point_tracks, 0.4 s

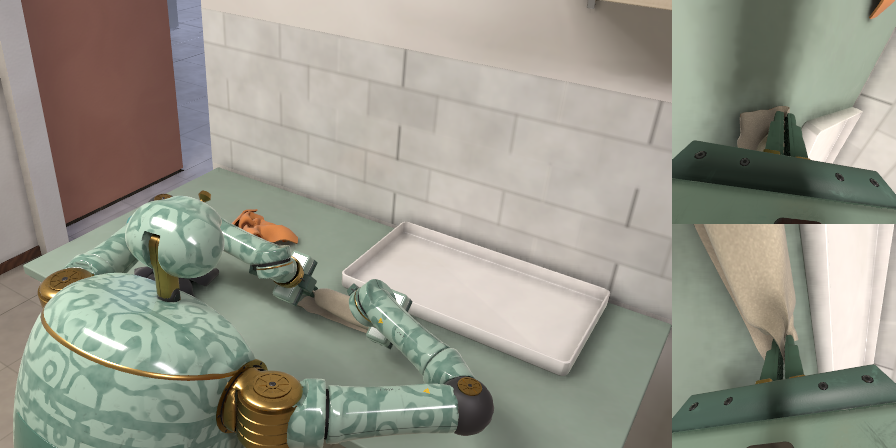R 144 232 1502, 35 38 85, 43 -87 22, 5. L -59 157 1619, 34 37 86, 43 -88 21, 4. Base. Camera 972, 2 -87 -50
0: (385.1, 314.4, 1.399)
1: (398.5, 334.5, 1.499)
2: (403.2, 324.1, 1.504)
10: (289.8, 273.8, 1.516)
11: (312.4, 285.0, 1.622)
12: (307.9, 294.0, 1.617)
base: (0.000, 0.000, 0.000)

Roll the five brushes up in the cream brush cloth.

0: (383.7, 317.9, 1.395)
1: (398.5, 334.8, 1.497)
2: (403.0, 324.5, 1.501)
10: (286.9, 278.0, 1.510)
11: (310.8, 286.2, 1.616)
12: (306.4, 295.6, 1.612)
